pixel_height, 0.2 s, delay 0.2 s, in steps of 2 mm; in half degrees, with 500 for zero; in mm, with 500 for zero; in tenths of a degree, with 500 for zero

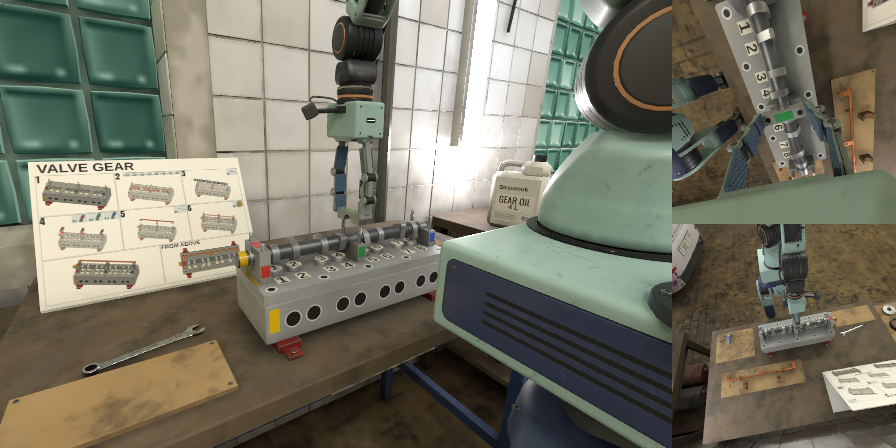R 32 135 627, 0 100 0, -53 0 85, 71. Base. Camera 1159, 1 27 96, 100 -2 0

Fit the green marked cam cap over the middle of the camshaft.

R351209507500500500490
